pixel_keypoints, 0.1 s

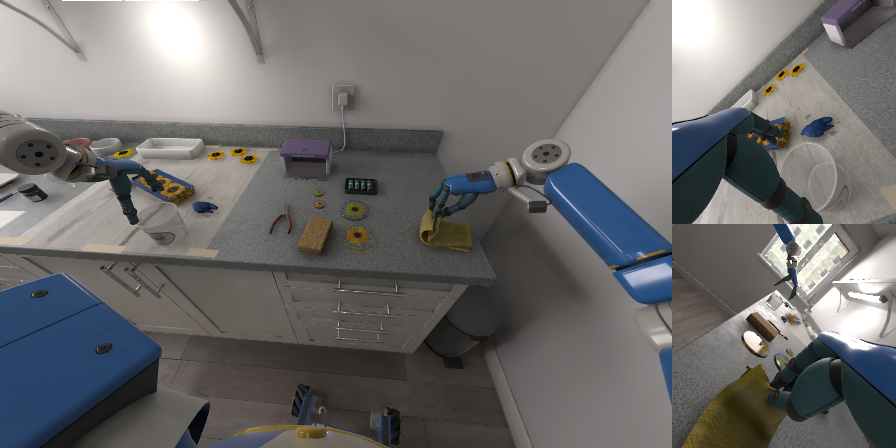R 255 -29 568, -32 62 71, -93 -36 -11, 0, tips 16 35 124, 22 48 125, 4 47 125. L -448 -52 529, 0 70 71, 11 71 -70, 96, tips 15 12 123, 21 -106 124, 4 -106 125. Base. Head 12 45. Camera 461, 0 -70 -71

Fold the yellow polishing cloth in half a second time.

R636428501604484501597480501t505538480i496474484m502487492 L277399509t500500501i500500500m500499500 B500500500
